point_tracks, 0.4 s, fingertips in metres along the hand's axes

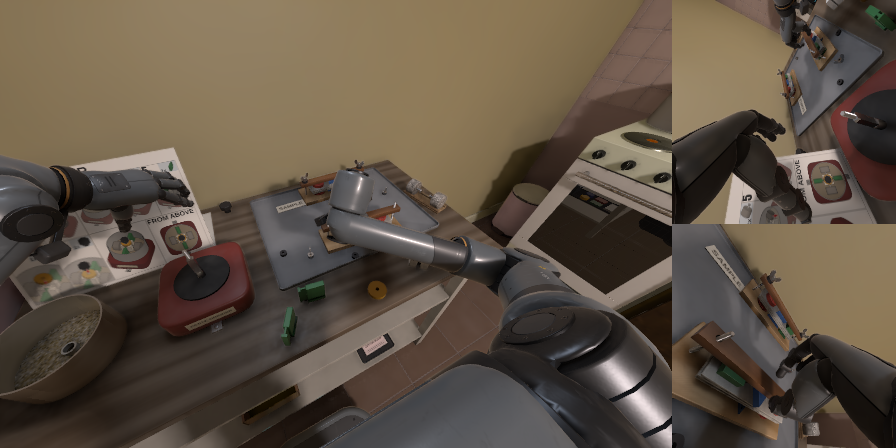R 76 -38 634, 43 49 76, -21 -76 62, 16, tips 17 22 123, 25 65 125, 6 45 64, -14 43 57. L -371 -25 471, -30 31 90, -73 53 -43, 96, tips 17 13 122, 29 -106 123, 6 -107 125, -18 -107 121. Base. Camera 509, 0 -71 -70
0: (345.2, 182.2, 0.543)
1: (364.0, 214.2, 0.623)
2: (360.3, 204.8, 0.645)
3 thumb: (0.017, 0.022, 0.123)
4 index: (0.025, 0.065, 0.125)
5 middle: (0.006, 0.045, 0.064)
6 ring: (-0.014, 0.043, 0.057)
10: (124.6, 183.6, 0.363)
11: (123.9, 225.8, 0.447)
12: (184.1, 197.4, 0.496)
13 thumb: (0.017, 0.013, 0.122)
14 index: (0.029, -0.106, 0.123)
15 middle: (0.006, -0.107, 0.125)
16 ring: (-0.018, -0.107, 0.121)
base: (0.000, 0.000, 0.000)

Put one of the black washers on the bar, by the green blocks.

0: (345.1, 172.4, 0.524)
1: (364.5, 206.6, 0.604)
2: (360.8, 197.4, 0.626)
3 thumb: (0.016, 0.025, 0.123)
4 index: (0.025, 0.068, 0.125)
5 middle: (0.006, 0.045, 0.073)
6 ring: (-0.013, 0.041, 0.066)
10: (124.5, 183.7, 0.363)
11: (123.8, 225.9, 0.447)
12: (184.0, 197.4, 0.496)
14 index: (0.029, -0.106, 0.124)
